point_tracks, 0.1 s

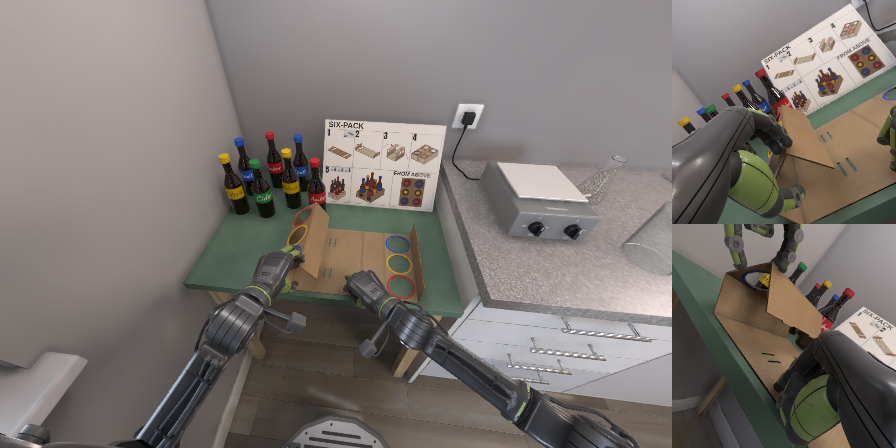R 32 184 690, -34 26 90, -49 -87 6, 0, tips 21 44 80, 17 51 125, 6 43 75, -10 40 66, -22 39 60. L -99 118 612, 23 24 94, -11 97 -22, 44, tips 15 -17 124, 24 -77 125, 6 -77 125, -10 -40 66, -21 -39 60. Base. Head 6 45. Camera 627, 0 -71 -70
0: (366.0, 288.0, 0.581)
1: (348.2, 292.2, 0.689)
2: (344.6, 285.8, 0.690)
3: (0.021, 0.044, 0.080)
4: (0.017, 0.051, 0.125)
5: (0.006, 0.043, 0.075)
6: (-0.010, 0.040, 0.066)
7: (-0.022, 0.039, 0.060)
10: (272.1, 267.3, 0.499)
11: (293.2, 283.9, 0.605)
12: (297.0, 257.5, 0.619)
13: (0.015, -0.017, 0.124)
14: (0.024, -0.077, 0.125)
15: (0.006, -0.077, 0.125)
16: (-0.010, -0.040, 0.066)
17: (-0.021, -0.039, 0.060)
base: (0.000, 0.000, 0.000)
head: (0.106, 0.784)

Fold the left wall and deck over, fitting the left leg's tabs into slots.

0: (365.6, 290.7, 0.590)
1: (348.8, 295.4, 0.698)
2: (345.2, 289.1, 0.700)
3: (0.022, 0.044, 0.080)
4: (0.017, 0.047, 0.123)
7: (-0.022, 0.038, 0.059)
10: (284.4, 271.9, 0.509)
11: (300.6, 287.8, 0.616)
12: (306.6, 262.3, 0.629)
13: (0.015, -0.018, 0.125)
15: (0.007, -0.076, 0.125)
